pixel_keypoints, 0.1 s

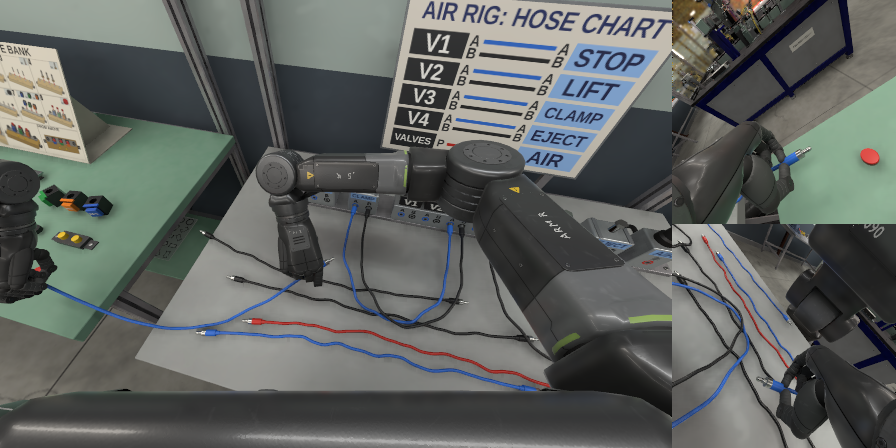R -46 101 536, 2 56 83, 24 80 -55, 0, tips 14 37 106, 19 53 108, 7 45 63, -10 43 56, -22 42 51. L -576 121 502, -3 56 83, 21 -81 55, 0, tips 18 -38 106, 19 -54 107, 7 -45 62, -10 -42 56, -22 -42 51. Base. Head 0 54. Camera 1427, 0 -58 -82

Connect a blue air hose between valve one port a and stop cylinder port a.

R495535433498566453501584446t505515491i503485490r500500500l501500500 L172535481239569489230583491t503477484i505521485m500501501r500501501l501501501 B500500500 E499500
